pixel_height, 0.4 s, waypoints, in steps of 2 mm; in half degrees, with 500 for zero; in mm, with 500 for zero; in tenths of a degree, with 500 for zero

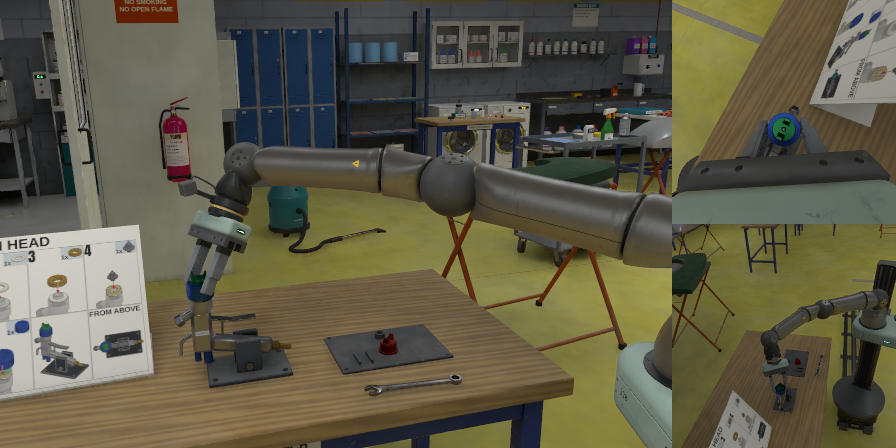R -243 359 955, -36 86 -36, -70 0 71, 45. Base. Camera 1383, -1 26 97, 100 2 0

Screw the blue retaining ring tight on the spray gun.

R198283512500521500490 B500500500
